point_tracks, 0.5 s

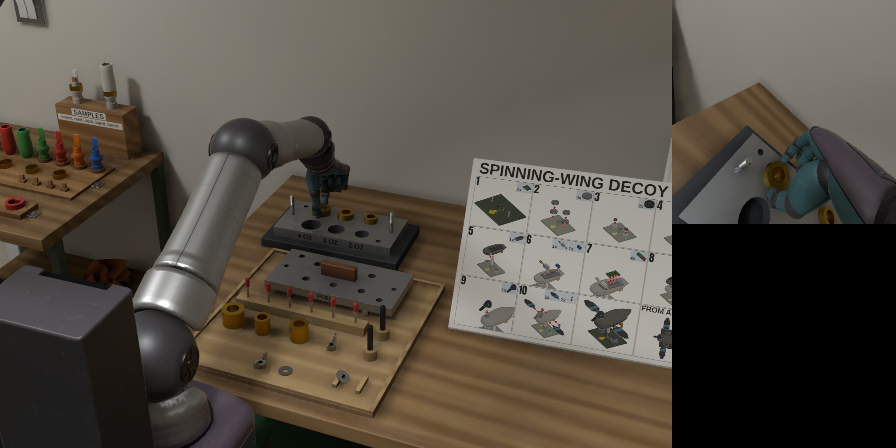R -29 -40 1860, 2 87 50, 27 -49 83, 25, tips 15 18 124, 15 71 126, 7 45 62, -10 43 56, -22 42 51. Base. Camera 943, -1 -87 -49
0: (319.6, 151.6, 1.800)
1: (318.0, 208.9, 1.841)
2: (324.0, 198.8, 1.879)
3: (0.015, 0.018, 0.124)
4: (0.015, 0.071, 0.126)
5: (0.007, 0.045, 0.062)
6: (-0.010, 0.043, 0.056)
7: (-0.022, 0.042, 0.051)
base: (0.000, 0.000, 0.000)

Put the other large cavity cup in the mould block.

0: (298.9, 157.9, 1.712)
1: (298.2, 219.9, 1.746)
2: (304.2, 205.2, 1.797)
3: (0.015, 0.008, 0.124)
4: (0.015, 0.085, 0.126)
5: (0.006, 0.044, 0.073)
6: (-0.010, 0.040, 0.065)
7: (-0.021, 0.039, 0.058)
